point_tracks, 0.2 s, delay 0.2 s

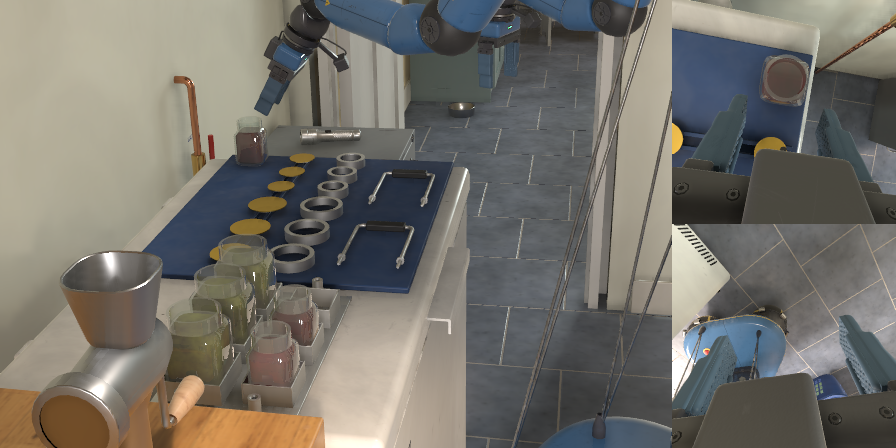R 347 -315 2184, 5 92 40, 62 -34 71, 94. L -125 -231 1925, -44 77 46, 23 -39 89, 64. Base. Camera 677, -5 -92 -40
0: (498.6, 19.0, 2.137)
1: (484.0, 81.5, 2.144)
2: (510.9, 68.9, 2.225)
10: (295.4, 45.7, 1.870)
11: (274.5, 93.8, 1.962)
12: (261.7, 106.6, 1.888)
base: (0.000, 0.000, 0.000)

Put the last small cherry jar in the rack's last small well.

0: (498.6, 19.0, 2.137)
1: (483.9, 81.5, 2.144)
2: (510.9, 68.9, 2.225)
10: (291.4, 52.1, 1.877)
11: (270.7, 99.7, 1.969)
12: (257.8, 112.7, 1.895)
